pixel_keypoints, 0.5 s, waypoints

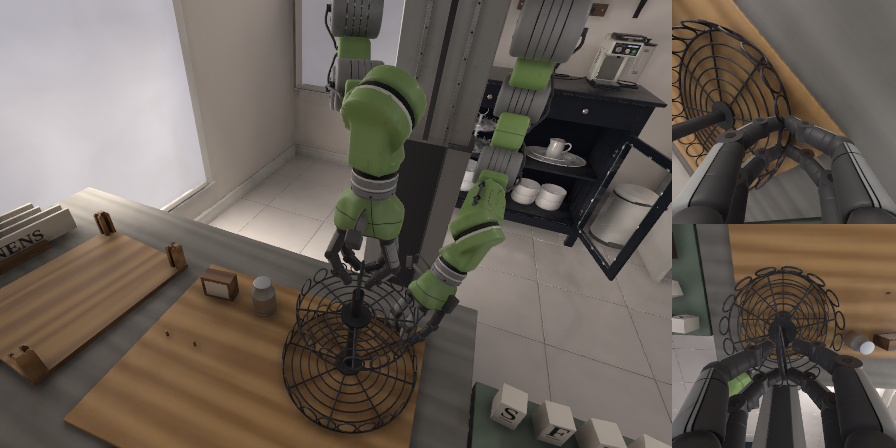R 40 75 536, -6 81 59, -95 -22 22, 19, tips 18 -18 146, 18 17 147, -18 10 147, -18 -9 146. L 139 222 697, -43 82 37, 79 14 59, 0, tips 19 7 145, 18 -7 146, -18 -6 146, -18 8 146. Base. Camera 614, 6 -81 -59

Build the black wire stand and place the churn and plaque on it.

R536439432542543459509547423t500495501i500506500m500515500r500486500 L598595501570661500564661500t500487494i500524486m501524485r500480490 B500500500
